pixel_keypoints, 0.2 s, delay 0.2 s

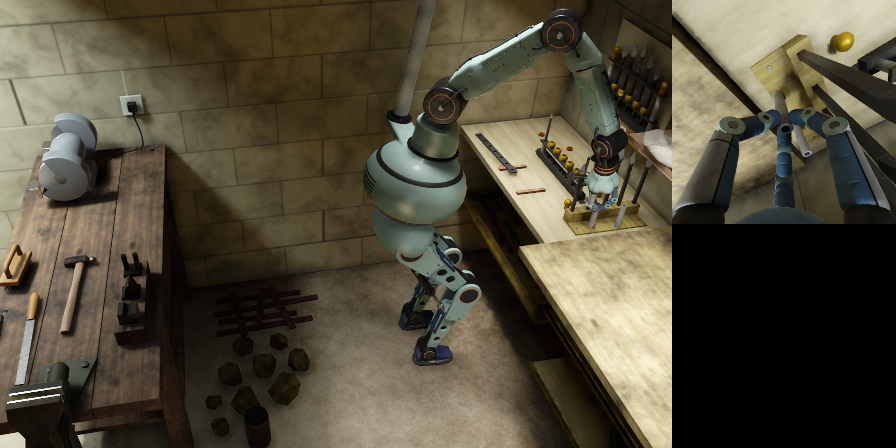R 811 -57 1948, 16 68 72, 74 -56 37, 12, tips 0 -13 147, 12 7 146, -12 7 147. Base. Camera 1963, 0 -79 -62

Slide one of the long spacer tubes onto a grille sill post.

R768402464762448467767443464t500512495i487492492m513491491
